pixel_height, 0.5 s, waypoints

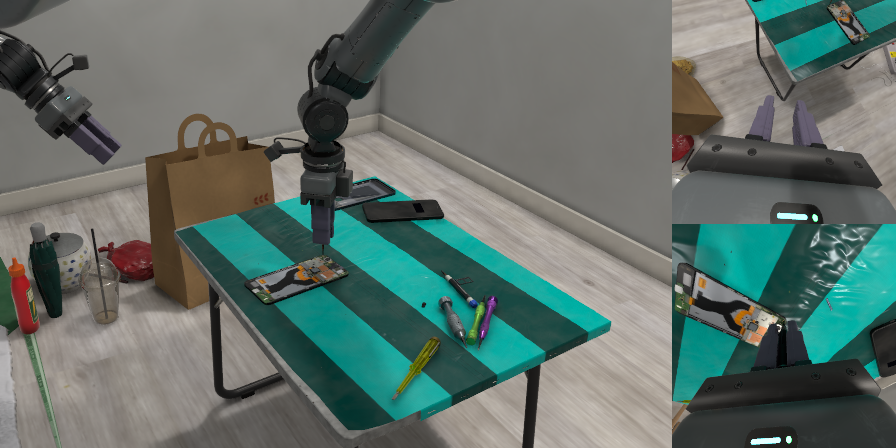R -19 589 1075, 0 100 1, 24 -1 97, 14. L -402 500 1214, 69 72 -5, -7 0 -100, 29. Base. Camera 637, 0 47 88, 100 0 0

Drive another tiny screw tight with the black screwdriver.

R322236043500548500487 L106150137 B500500500
